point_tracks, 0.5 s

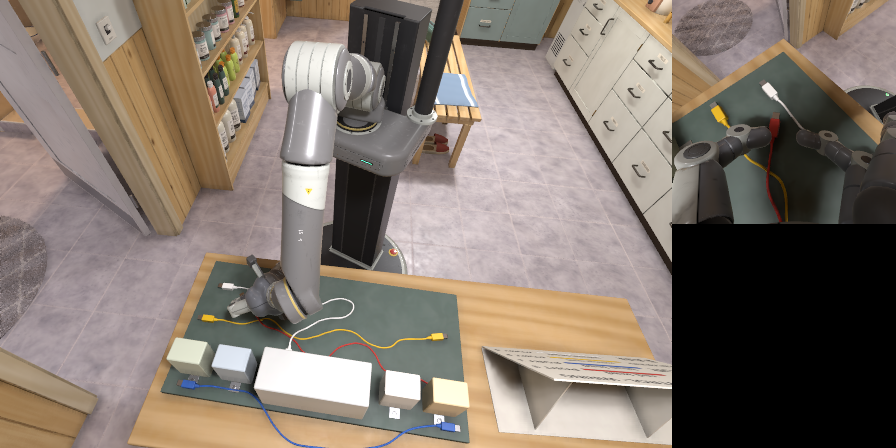R -217 181 907, -52 15 84, 72 -44 53, 30, tips 0 -28 158, 30 125 157, 0 25 160, -30 124 157. Base. Camera 886, 4 -63 -78
0: (268.5, 293.2, 0.806)
1: (243.7, 297.5, 0.894)
2: (260.0, 287.0, 0.920)
3: (0.000, -0.028, 0.158)
4: (0.030, 0.125, 0.157)
5: (0.000, 0.025, 0.160)
6: (-0.030, 0.124, 0.157)
base: (0.000, 0.000, 0.000)

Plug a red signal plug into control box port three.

0: (249.2, 306.8, 0.804)
1: (240.0, 303.2, 0.913)
2: (254.4, 295.7, 0.924)
3: (0.000, -0.026, 0.157)
4: (0.030, 0.123, 0.159)
5: (0.000, 0.020, 0.159)
6: (-0.030, 0.123, 0.159)
